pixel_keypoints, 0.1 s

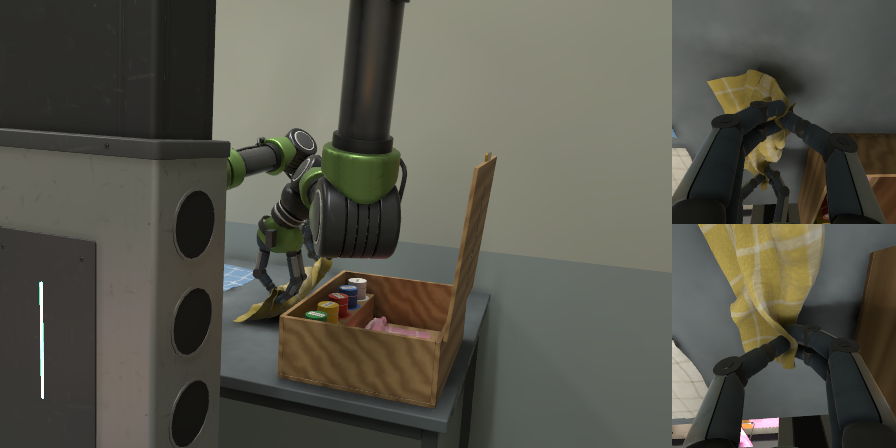R -111 135 1162, -5 98 18, 93 11 -35, 0, tips 0 -2 140, 12 9 145, -12 10 145. L -23 71 1299, 0 99 16, 93 6 -36, 0, tips 0 5 141, 12 -7 145, -12 -7 145. Base. Camera 1200, 5 -98 -18

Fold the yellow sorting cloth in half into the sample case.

R443512500t500513493i500486494m500487494 L488464500493548500484547500t500486493i500514493m500515493 B500500500
